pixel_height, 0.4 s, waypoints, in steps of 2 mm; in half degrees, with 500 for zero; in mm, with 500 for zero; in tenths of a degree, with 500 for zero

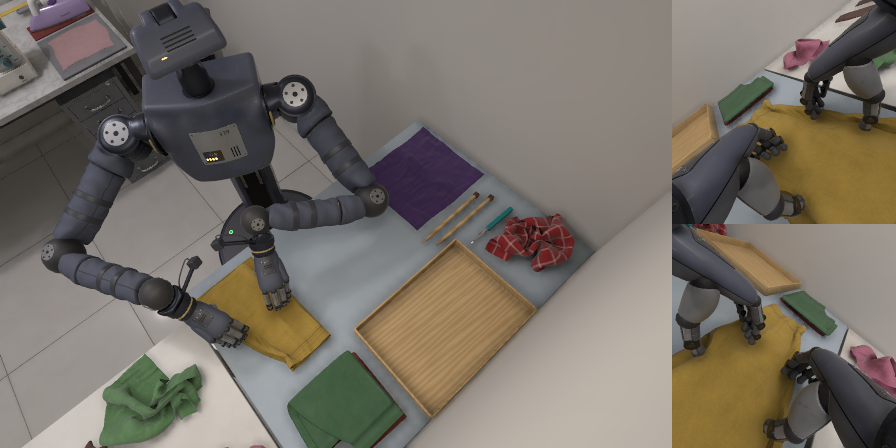R -350 1007 266, 12 98 13, 84 -3 -54, 65, tips 15 7 124, 21 87 125, 4 87 125, -12 87 121, -28 89 109. L -262 1006 343, -15 98 -9, -38 3 92, 65, tips 15 -7 124, 21 -87 126, 4 -87 125, -13 -87 122, -28 -89 109. Base. Camera 1835, -7 88 48, 100 8 0

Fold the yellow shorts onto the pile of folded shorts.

R233322409t500500500i500500500m500500500r500500500l500500500 L268293409500500500499t500500500i500500500m500500500r500500500l500500500 B500500500
